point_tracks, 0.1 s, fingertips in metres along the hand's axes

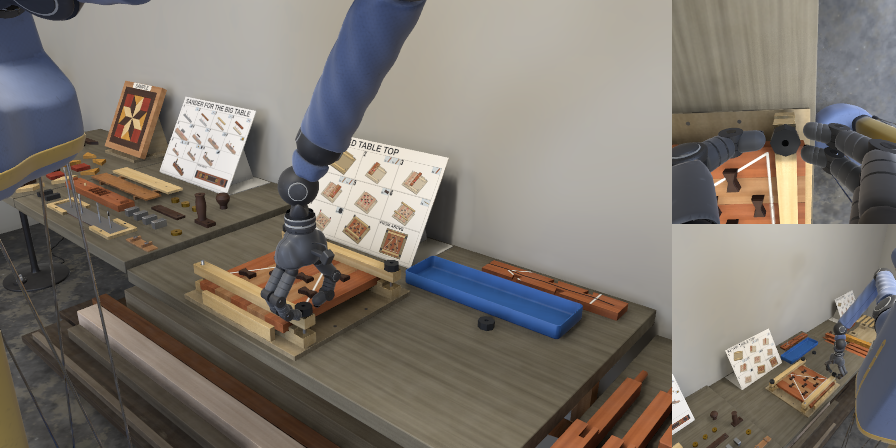R -63 173 1277, 3 93 38, -77 26 -59, 42, tips 0 -33 158, 15 31 160, -15 32 160. Base. Camera 724, -2 -93 -37
0: (301.1, 255.0, 1.232)
1: (316.0, 304.0, 1.295)
2: (291.4, 314.5, 1.259)
3 thumb: (0.000, -0.033, 0.158)
4 index: (0.015, 0.031, 0.160)
5 middle: (-0.015, 0.032, 0.160)
base: (0.000, 0.000, 0.000)

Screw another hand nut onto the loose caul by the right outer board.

0: (300.7, 254.7, 1.233)
1: (311.3, 301.9, 1.303)
2: (295.6, 316.1, 1.253)
